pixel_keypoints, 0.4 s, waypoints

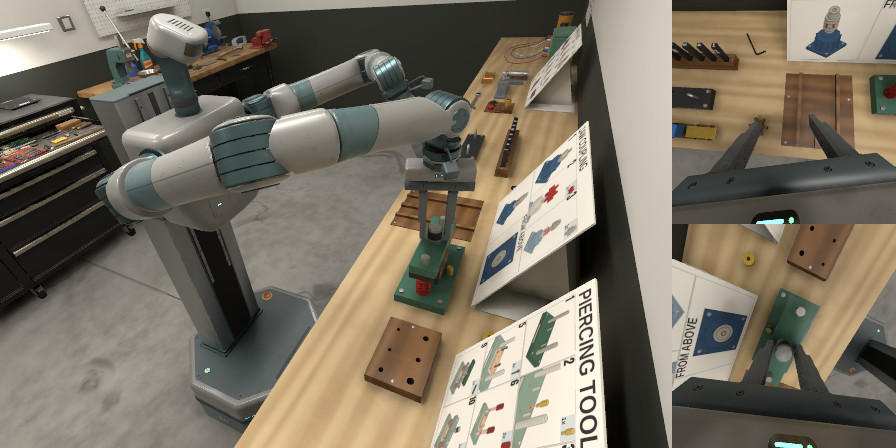R 212 18 785, 10 80 59, -98 -4 22, 39. L 268 -199 1067, 50 76 42, -26 59 -76, 91. Base. Camera 629, -10 -80 -59

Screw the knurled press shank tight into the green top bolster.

R602429487612504488583502488 L573344500 B500500500
